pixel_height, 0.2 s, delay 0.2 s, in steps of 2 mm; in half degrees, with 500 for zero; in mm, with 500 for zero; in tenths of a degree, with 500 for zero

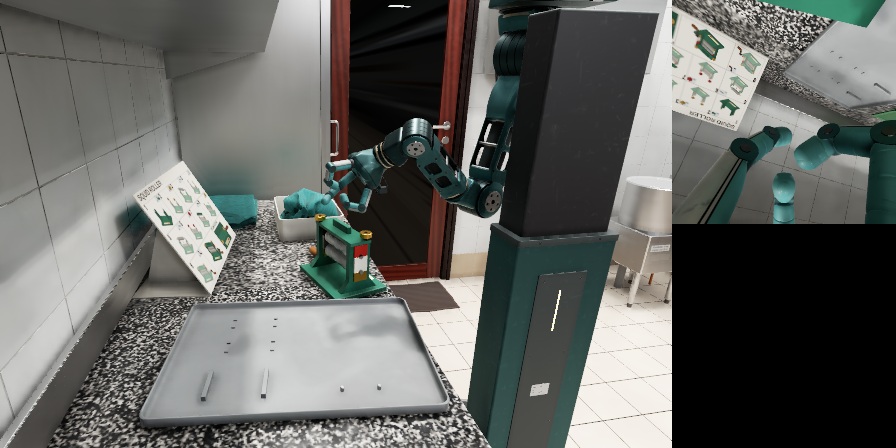R -19 264 919, -78 59 -20, 17 -10 -98, 10, tips 0 0 152, 17 10 113, -17 10 112. Base. Camera 1358, 0 33 94, 100 -1 0

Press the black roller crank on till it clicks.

R326198547500500500499t500500501i500500500m500500501 B396499506
